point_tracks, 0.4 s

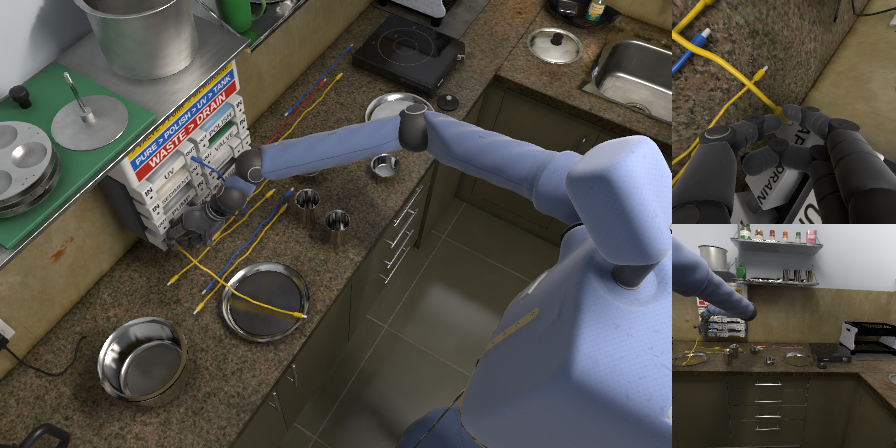R -439 49 1607, -67 45 59, -73 -26 -64, 0, tips 0 -14 171, 15 6 175, -15 -26 119. Base. Camera 1502, 0 -55 -83
0: (200.4, 221.1, 1.537)
1: (180.5, 241.4, 1.614)
2: (174.0, 239.7, 1.601)
3: (0.000, -0.014, 0.171)
4: (0.015, 0.006, 0.175)
5: (-0.015, -0.026, 0.119)
base: (0.000, 0.000, 0.000)

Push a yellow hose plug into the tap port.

0: (200.7, 220.4, 1.535)
1: (179.9, 239.7, 1.612)
2: (173.5, 238.0, 1.599)
3: (0.000, -0.002, 0.164)
4: (0.015, -0.012, 0.165)
